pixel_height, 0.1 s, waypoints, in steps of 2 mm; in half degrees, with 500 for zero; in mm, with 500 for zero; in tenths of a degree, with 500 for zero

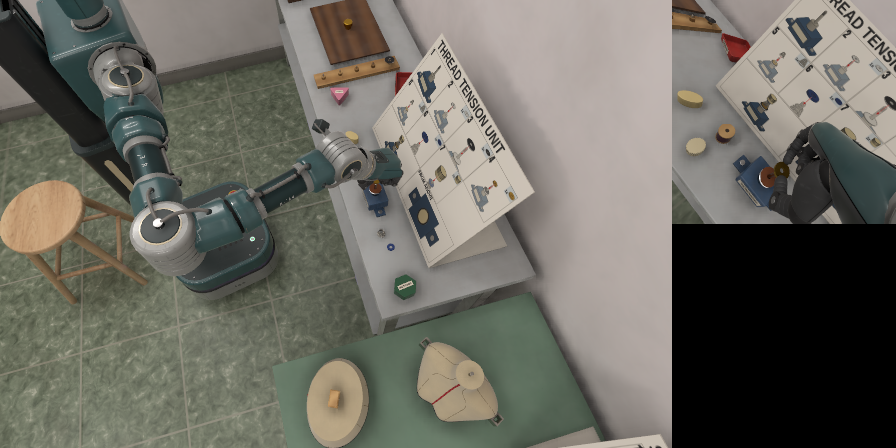R 56 806 509, -1 100 0, 84 0 55, 9, tips 18 30 107, 18 62 108, 7 45 63, -10 41 57, -22 41 51. Base. Camera 1690, -4 89 45, 100 5 0

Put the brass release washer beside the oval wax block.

R373173442500500499491t500504498i501494497m500500500r500502499l500500500 B500500500
